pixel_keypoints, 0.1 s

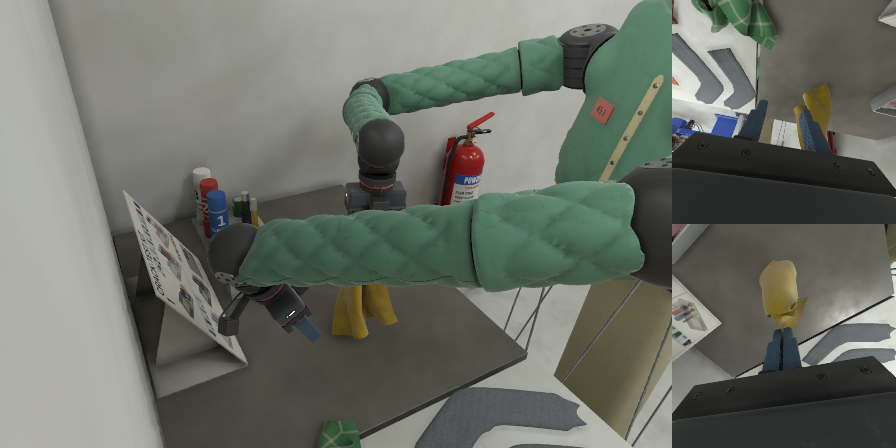R 72 31 960, -3 84 55, 99 -5 14, 2. L -52 168 806, 40 60 69, -50 -49 71, 45. Base. Camera 838, 3 -84 -55

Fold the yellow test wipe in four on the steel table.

R537408505528488506536488505 L434592500 B500500500
